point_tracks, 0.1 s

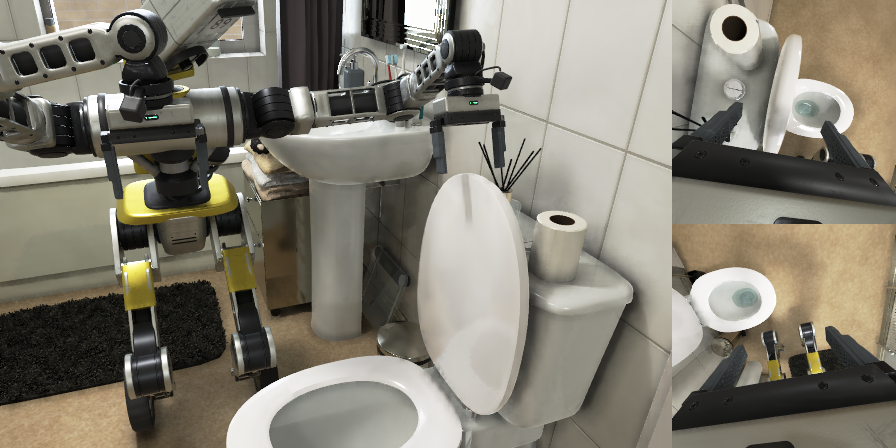R -258 -58 767, 0 90 44, -94 14 -30, 110. L 247 -109 945, 10 99 8, -95 12 -30, 110. Camera 784, 0 -90 -44
0: (148.5, 102.5, 0.714)
1: (205.7, 178.5, 0.786)
2: (114.0, 188.9, 0.748)
10: (464.5, 96.8, 0.935)
11: (438.5, 166.5, 0.925)
12: (500.3, 160.2, 0.964)

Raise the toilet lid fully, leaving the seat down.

0: (148.4, 102.5, 0.714)
1: (205.6, 178.5, 0.786)
2: (114.0, 188.9, 0.748)
10: (448.5, 84.5, 0.923)
11: (421.8, 155.0, 0.914)
12: (485.0, 149.1, 0.953)
